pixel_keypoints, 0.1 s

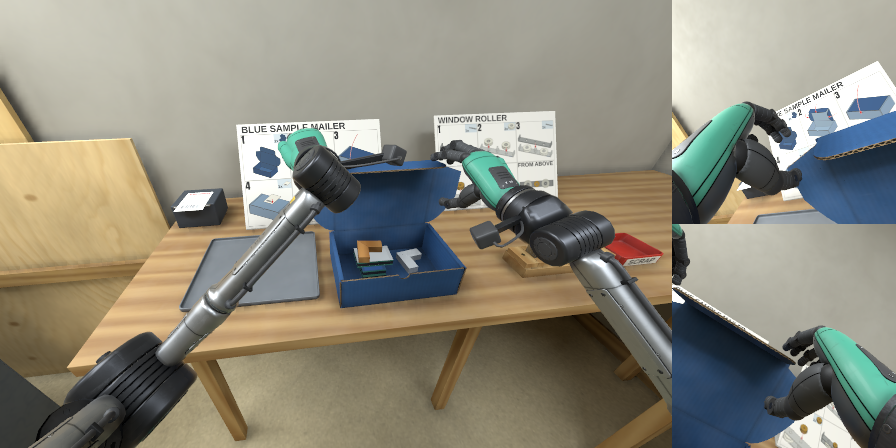R 205 -79 500, -27 2 96, -14 -99 -2, 72, tips 15 12 125, 21 98 126, 4 98 126, -12 87 122, -28 86 109. L -44 -110 513, -8 22 97, 31 93 -18, 45, tips 15 -17 125, 24 -77 126, 6 -77 125, -10 -40 67, -21 -39 60. Base. Head 5 24. Camera 423, -1 -84 -54

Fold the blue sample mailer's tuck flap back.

R674387502623453496619391513t500504500i500493501m500495500r500503500l500507499 L477366501482436502473396499t500500500i500500500m500500500r500500500l500500500 B500500500 E499500
